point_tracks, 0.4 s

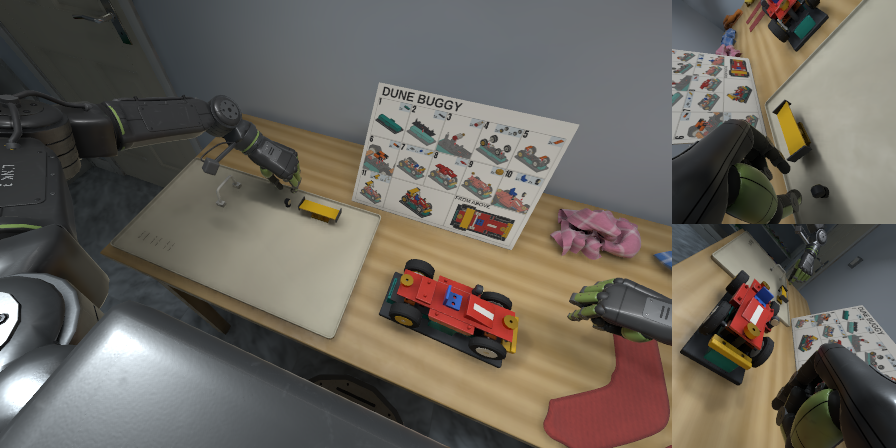R 430 165 520, -11 31 94, -81 -58 10, 0, tips 21 44 80, 17 48 125, 6 43 75, -10 40 66, -22 39 60. L -125 -92 733, 6 42 91, -95 -26 18, 10, tips 15 -29 124, 15 -65 125, 7 -43 74, -10 -40 66, -22 -39 60. Base. Head 22 55. Camera 627, 0 -58 -82
0: (651.9, 314.3, 0.406)
1: (580.6, 318.6, 0.519)
2: (570.6, 311.8, 0.521)
3: (0.021, 0.044, 0.080)
4: (0.017, 0.048, 0.125)
5: (0.006, 0.043, 0.075)
6: (-0.010, 0.040, 0.066)
7: (-0.022, 0.039, 0.060)
10: (273.5, 156.6, 0.624)
11: (280.0, 185.1, 0.735)
12: (290.7, 187.9, 0.730)
13: (0.015, -0.029, 0.124)
14: (0.015, -0.065, 0.125)
15: (0.007, -0.043, 0.074)
16: (-0.010, -0.040, 0.066)
17: (-0.022, -0.039, 0.060)
base: (0.000, 0.000, 0.000)
head: (0.388, 0.955)

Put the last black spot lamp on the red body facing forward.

0: (652.1, 314.2, 0.406)
1: (580.7, 318.6, 0.519)
2: (570.7, 311.7, 0.521)
5: (0.006, 0.044, 0.075)
10: (270.7, 158.0, 0.634)
11: (277.5, 185.5, 0.746)
12: (288.3, 188.3, 0.741)
14: (0.015, -0.064, 0.125)
16: (-0.010, -0.040, 0.065)
17: (-0.021, -0.039, 0.060)
